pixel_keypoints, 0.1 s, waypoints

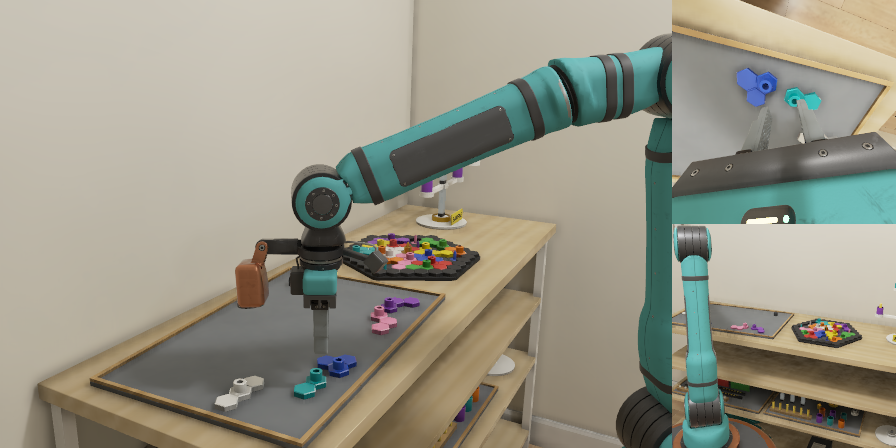R -22 176 1004, 0 96 27, -2 27 -96, 36. Camera 511, 0 -97 -26

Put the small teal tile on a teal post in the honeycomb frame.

R480568489481668489479692488
